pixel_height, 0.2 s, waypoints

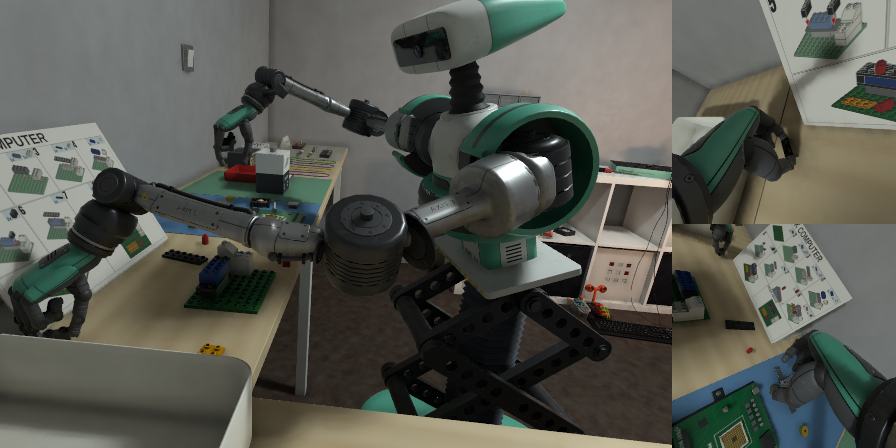R -239 191 1021, 1 100 0, -84 1 -54, 25, tips 15 19 124, 15 74 125, 6 44 74, -10 40 66, -21 39 60. L -368 351 507, 1 100 1, 84 -1 54, 13, tips 15 -27 124, 16 -67 125, 6 -44 70, -10 -40 62, -21 -39 56. Base. Camera 379, 2 31 95, 100 -6 0

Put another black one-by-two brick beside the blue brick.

R232159188500500500499t500500500i499500500m500500499r500500500l500500500 L101294066500523500487t505464484i505535483m500500496r500500496l500500498 B500500500
